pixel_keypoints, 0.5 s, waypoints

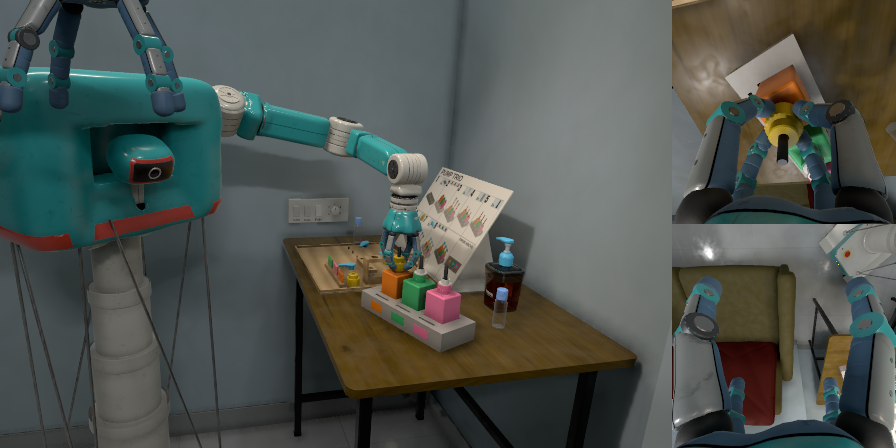R -193 -105 396, -3 97 26, 54 -20 82, 126, tips 0 -73 123, 72 0 123, 0 72 123, -72 0 123. L 142 88 1075, -5 96 26, 64 -17 75, 27, tips 0 20 123, 20 0 123, 0 -21 123, -21 0 123. Base. Camera 1222, 3 -97 -26

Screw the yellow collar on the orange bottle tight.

R256107501 L566486501567560493555563512t500476486i466500476m500533478r533500478 B500500500
